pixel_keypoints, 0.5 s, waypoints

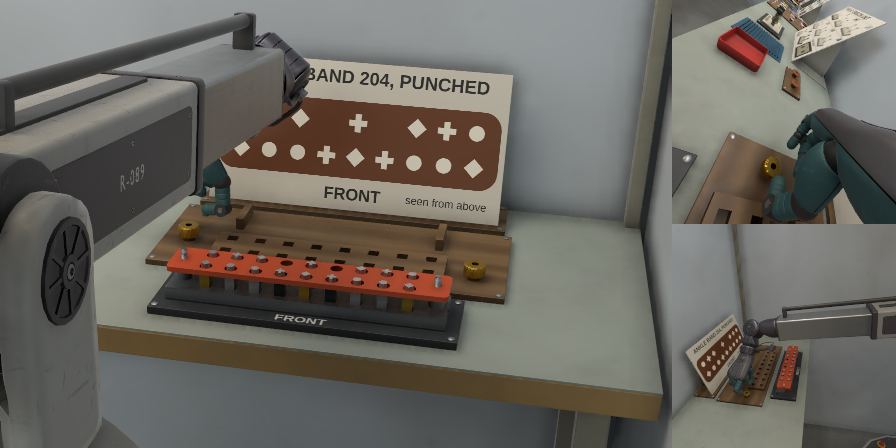R -185 -14 1422, -3 91 41, -90 -20 39, 20, tips 17 21 105, 17 75 105, 6 36 87, -8 31 79, -18 32 70. Base. Camera 604, 3 -91 -41

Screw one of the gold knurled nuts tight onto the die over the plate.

R352383508365519508343510507t500500500i500500500m500500500r500500500l501500500
